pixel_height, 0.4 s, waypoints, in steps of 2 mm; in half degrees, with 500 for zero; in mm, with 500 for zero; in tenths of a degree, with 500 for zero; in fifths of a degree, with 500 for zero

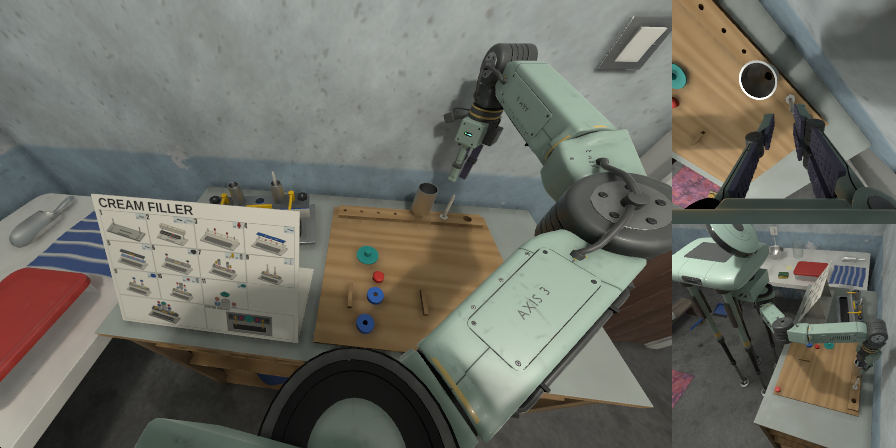R 328 366 529, 0 100 0, 76 0 64, 24. Base. Head 11 47. Camera 1341, 0 73 68, 100 0 0

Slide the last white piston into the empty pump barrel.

R460180473500503499500 B500500500
